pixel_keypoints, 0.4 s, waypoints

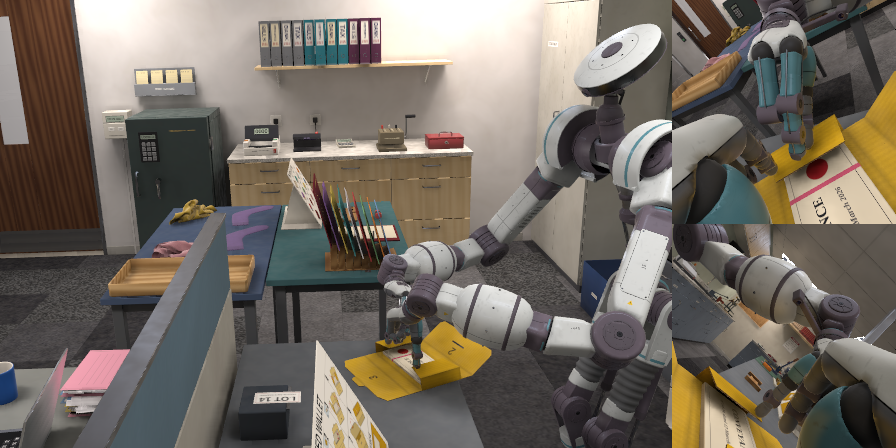R 198 306 1913, -10 91 -41, 18 -39 -90, 15, tips 21 33 154, 23 83 155, 8 54 93. L 182 347 1836, -1 94 34, 48 30 -82, 78, tips 22 7 153, 22 -129 153, 9 -54 93. Base. Camera 1714, -3 -96 -28

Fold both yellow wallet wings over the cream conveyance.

R570599500566661502569656498t501499500i500500500m500500500 L567628500574698502556676498t500499500i500500500m500500499 B500500500
